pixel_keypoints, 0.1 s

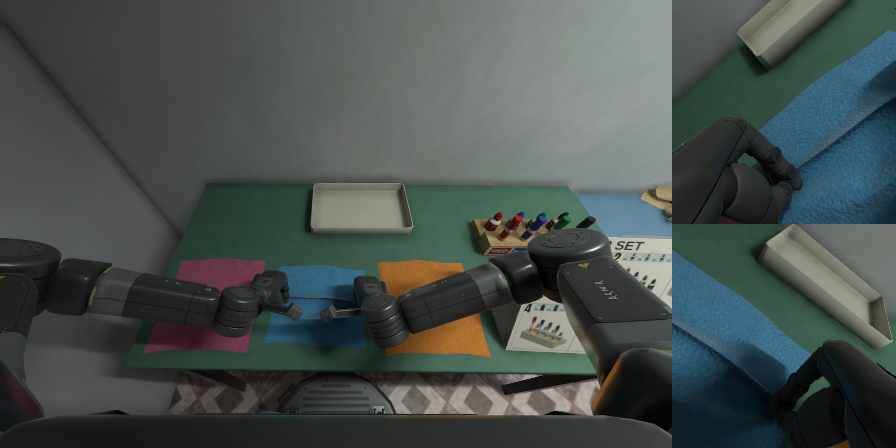R 58 207 678, -7 61 79, -1 -79 61, 0, tips 12 43 119, 21 42 123, 5 56 121, -10 43 56, -22 42 51. L -140 197 685, 7 62 78, -13 78 -61, 0, tips 13 -44 120, 23 -43 123, 5 -56 122, -10 -43 56, -22 -42 51. Base. Head 0 52. Camera 677, 0 -62 -79

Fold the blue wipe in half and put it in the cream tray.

R529584484522620487522609487t506515493i497490495m500496499r500500500l501500500 L434576487t505485493i495509495m500507497r500500500l501500500 B500500500
